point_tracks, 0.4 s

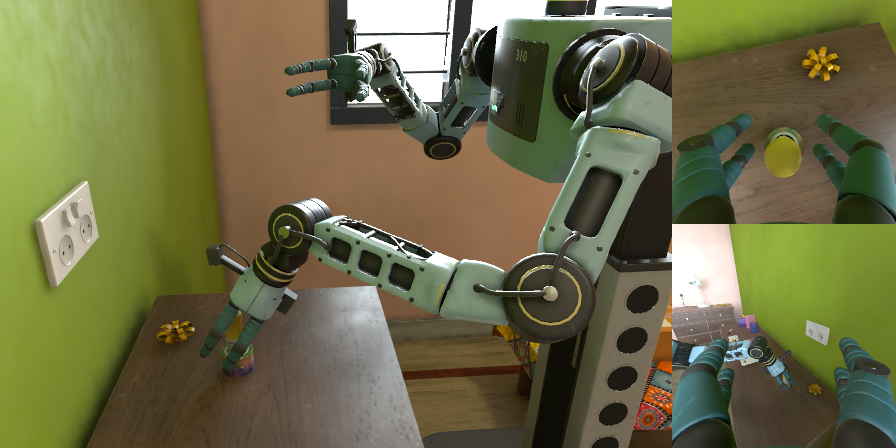R -17 -242 889, -43 42 -80, -90 -16 39, 112, tips 19 -66 131, 19 66 131, -19 66 131, -19 -66 131. L -158 168 766, -51 75 41, 17 -38 91, 67, tips 19 42 131, 19 -42 131, -19 -42 131, -19 42 131. Camera 504, -1 -92 -39
0: (352.8, 69.6, 0.986)
1: (360.4, 84.4, 0.863)
2: (291.5, 80.1, 0.915)
3: (0.019, -0.066, 0.131)
4: (0.019, 0.066, 0.131)
5: (-0.019, 0.066, 0.131)
6: (-0.019, -0.066, 0.131)
10: (265.3, 279.3, 0.717)
11: (238.4, 320.4, 0.806)
12: (217.3, 355.0, 0.727)
13: (0.019, 0.042, 0.131)
14: (0.019, -0.042, 0.131)
15: (-0.019, -0.042, 0.131)
16: (-0.019, 0.042, 0.131)

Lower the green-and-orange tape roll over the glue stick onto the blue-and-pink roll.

0: (352.9, 69.5, 0.986)
1: (360.5, 84.4, 0.863)
2: (291.6, 80.0, 0.915)
10: (285.8, 231.5, 0.682)
11: (255.4, 280.0, 0.772)
12: (235.2, 311.6, 0.693)
15: (-0.019, -0.041, 0.131)
16: (-0.019, 0.041, 0.131)
